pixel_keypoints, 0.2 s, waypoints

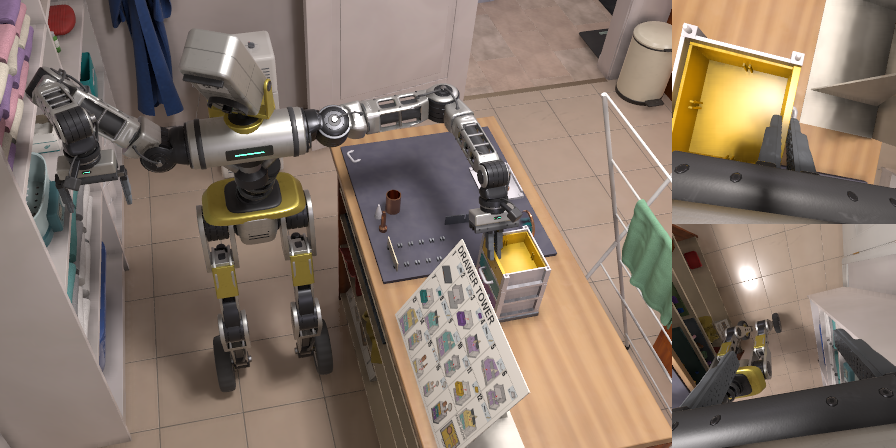R -503 -47 1547, 1 69 73, -98 15 -13, 110. L 393 75 1805, 9 92 38, -98 16 -14, 8. Base. Camera 1547, -1 -69 -73

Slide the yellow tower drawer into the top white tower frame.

R250402500 L655476500649546500663541500 B500500500
